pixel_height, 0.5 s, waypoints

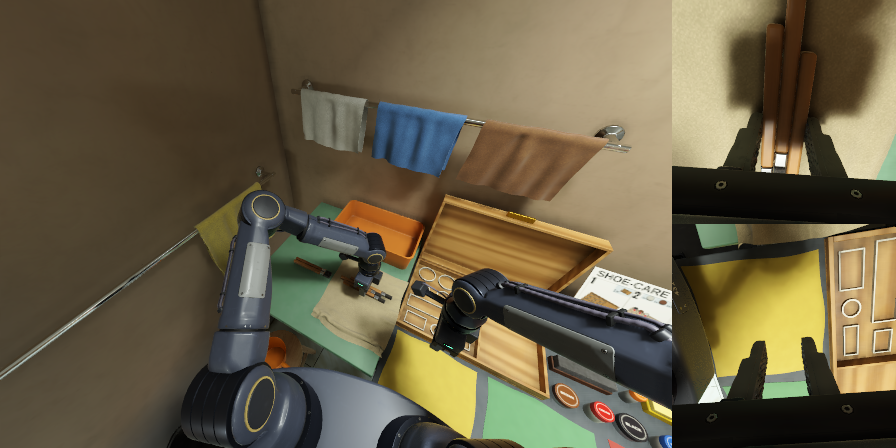R 241 570 183, -1 100 0, 53 0 85, 30. L 103 721 399, 0 100 0, 50 0 87, 36. Base. Head 15 45. Camera 737, 0 71 71, 100 0 0

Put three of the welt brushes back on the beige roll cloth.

R437337167 L364287016500500500512 B500500500 E501500
